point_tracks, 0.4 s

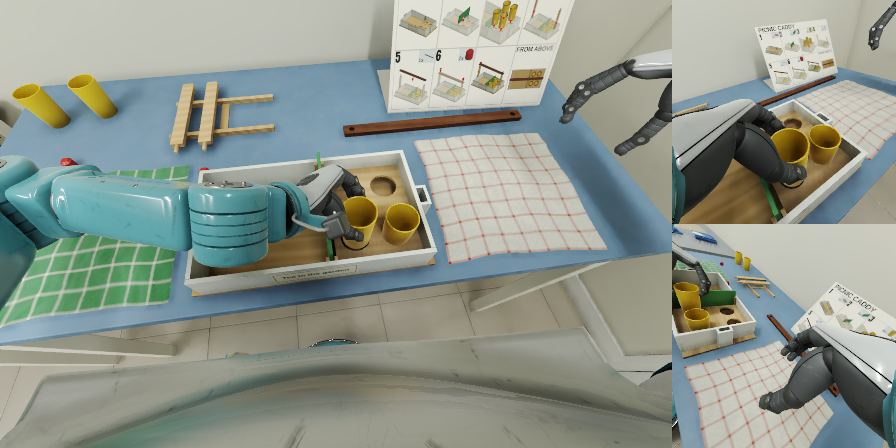R 397 -144 402, -27 63 72, -63 -69 37, 70, tips 15 4 124, 21 89 125, 4 90 125. L 35 -15 422, 57 42 70, -7 88 -47, 51, tips 16 -11 125, 21 -77 126, 5 -77 125. Base. Camera 489, 0 -47 -88
0: (695.0, 38.8, 0.315)
1: (626.5, 145.7, 0.385)
2: (567.7, 112.9, 0.418)
3: (0.015, 0.004, 0.124)
4: (0.021, 0.089, 0.125)
5: (0.004, 0.090, 0.125)
10: (308.2, 171.4, 0.337)
11: (355.9, 233.4, 0.405)
12: (357.4, 195.3, 0.438)
13: (0.016, -0.011, 0.125)
14: (0.021, -0.077, 0.126)
15: (0.005, -0.077, 0.125)
base: (0.000, 0.000, 0.000)

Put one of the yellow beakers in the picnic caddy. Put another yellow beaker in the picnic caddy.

0: (695.0, 38.8, 0.315)
1: (626.6, 145.8, 0.385)
2: (567.7, 112.8, 0.418)
4: (0.021, 0.090, 0.125)
5: (0.004, 0.089, 0.125)
10: (308.9, 173.9, 0.346)
11: (355.5, 230.0, 0.417)
12: (356.8, 200.4, 0.444)
13: (0.016, -0.021, 0.124)
14: (0.021, -0.071, 0.125)
15: (0.004, -0.072, 0.124)
